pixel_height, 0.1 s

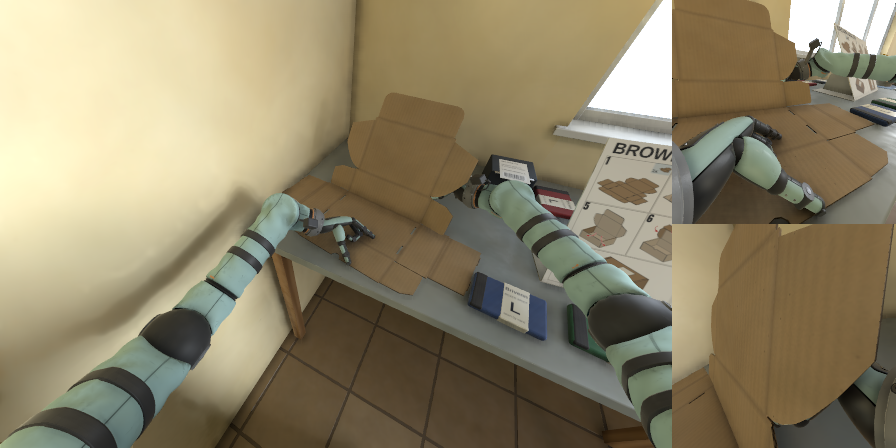R 246 401 539, -87 46 17, 19 1 98, 15, tips 13 20 90, 14 59 91, 5 36 63. L 64 449 371, 60 64 -48, -66 6 -75, 62, tips 18 11 103, 13 -89 104, 5 -37 62. Base. Head -3 30. Camera 455, 1 70 71, 100 -1 0

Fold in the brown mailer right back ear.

R417192061501489506501t500499501i499500500m500500500 L359250000501500500485t478494498i496500499m500501501 B500500500 E499500
